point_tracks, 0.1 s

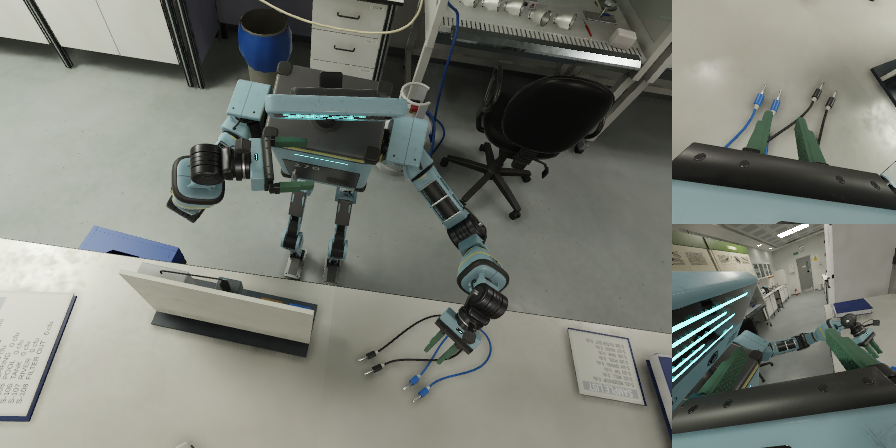R -69 -136 829, 97 -5 22, 16 87 -47, 110. L 268 351 1003, -55 76 35, -70 -65 31, 32. Base. Camera 1123, 10 -51 -85
0: (249.1, 163.4, 0.803)
1: (300.8, 140.4, 0.860)
2: (307.5, 186.3, 0.799)
10: (463.5, 323.2, 0.960)
11: (426.3, 345.4, 1.011)
12: (441.4, 359.9, 0.995)
base: (0.000, 0.000, 0.000)

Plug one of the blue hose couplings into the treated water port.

0: (249.1, 163.4, 0.803)
1: (300.7, 140.4, 0.860)
2: (307.5, 186.2, 0.799)
10: (463.0, 338.9, 0.957)
11: (426.8, 359.8, 1.013)
12: (442.0, 374.4, 0.997)
